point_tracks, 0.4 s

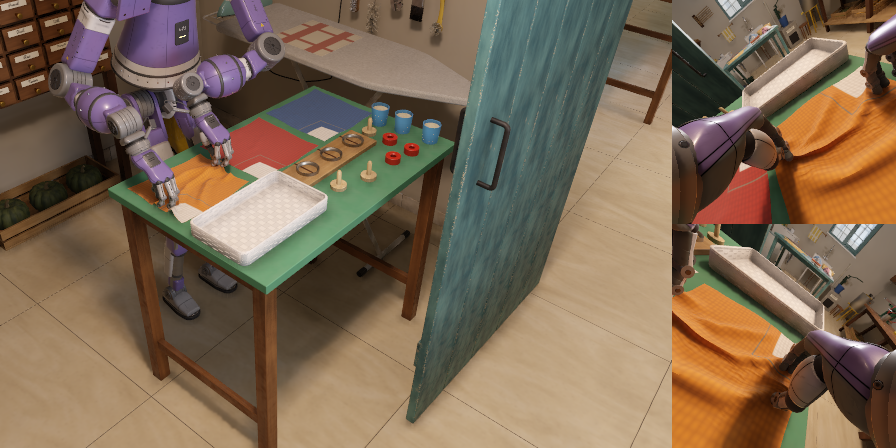R -466 -72 1751, -6 79 61, 79 41 -46, 39, tips 15 24 125, 21 76 125, 4 80 125, -13 60 122. L -350 -179 1862, -5 79 61, -79 -41 46, 0, tips 12 -59 117, 21 -48 122, 4 -66 125, -12 -57 122. Base. Camera 1853, 5 -79 -61
0: (158.1, 158.7, 1.677)
1: (155.8, 192.1, 1.764)
2: (170.2, 200.7, 1.737)
3: (0.015, 0.024, 0.125)
4: (0.021, 0.076, 0.125)
5: (0.004, 0.080, 0.125)
6: (-0.013, 0.060, 0.122)
10: (211.0, 123.9, 1.789)
11: (211.2, 159.5, 1.866)
12: (216.0, 162.1, 1.857)
13: (0.012, -0.059, 0.117)
14: (0.021, -0.048, 0.122)
15: (0.004, -0.066, 0.125)
16: (-0.012, -0.057, 0.122)
base: (0.000, 0.000, 0.000)

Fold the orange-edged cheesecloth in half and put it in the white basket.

0: (158.2, 160.1, 1.680)
1: (156.8, 193.6, 1.765)
2: (169.0, 201.1, 1.743)
3: (0.015, 0.033, 0.123)
4: (0.021, 0.072, 0.125)
5: (0.004, 0.079, 0.125)
6: (-0.013, 0.072, 0.122)
10: (210.9, 124.1, 1.788)
11: (211.1, 159.7, 1.866)
12: (215.9, 162.2, 1.857)
13: (0.020, -0.078, 0.104)
14: (0.019, -0.034, 0.115)
15: (0.005, -0.056, 0.120)
